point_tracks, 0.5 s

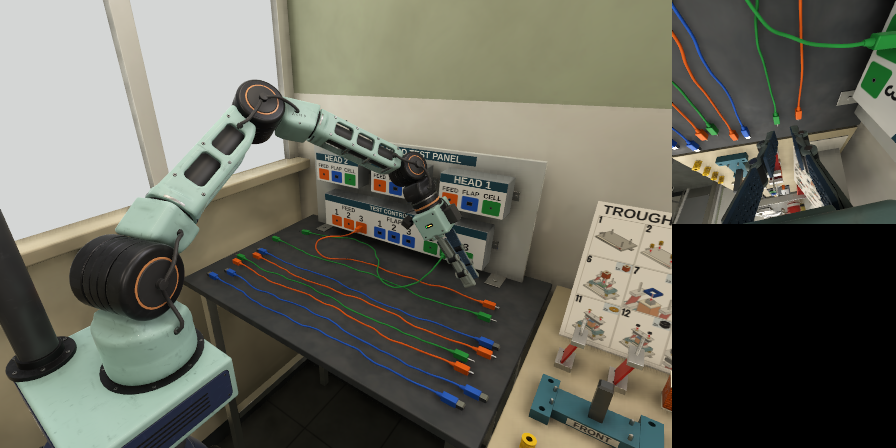R 305 116 857, 52 85 8, 50 -37 79, 25. Base. Camera 570, -3 -91 -41
0: (441.4, 229.1, 0.848)
1: (464.9, 278.1, 0.839)
2: (469.0, 268.8, 0.875)
base: (0.000, 0.000, 0.000)

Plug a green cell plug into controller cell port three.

0: (457.3, 247.7, 0.845)
1: (478.1, 299.1, 0.829)
2: (485.2, 289.9, 0.860)
